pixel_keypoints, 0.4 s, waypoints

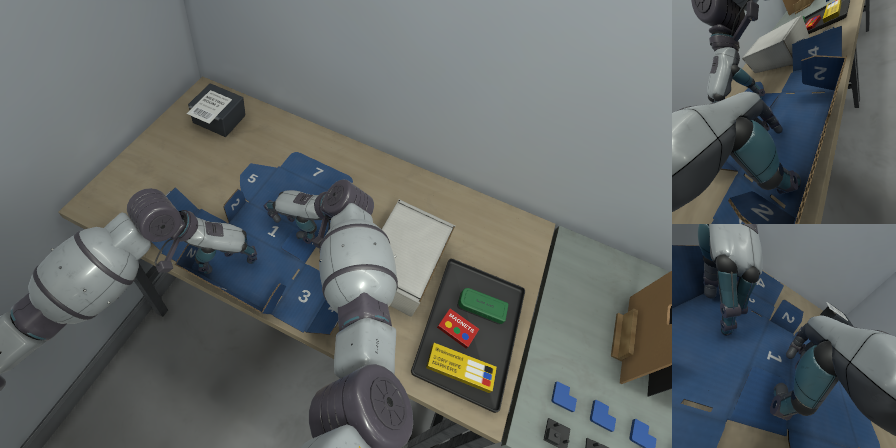R -121 10 1140, -19 47 86, -81 -57 13, 33, tips 23 22 137, 23 96 140, 9 54 93. L -256 95 1067, -8 54 84, -95 21 -22, 55, tips 21 -6 153, 20 -109 154, 8 -54 91. Base. Camera 987, 8 -54 -84

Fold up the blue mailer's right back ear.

R470462461472510464453489465t500499502i500500500m499500500 L387525516380567516408558514t501497501i501501500m500500500 B500500500
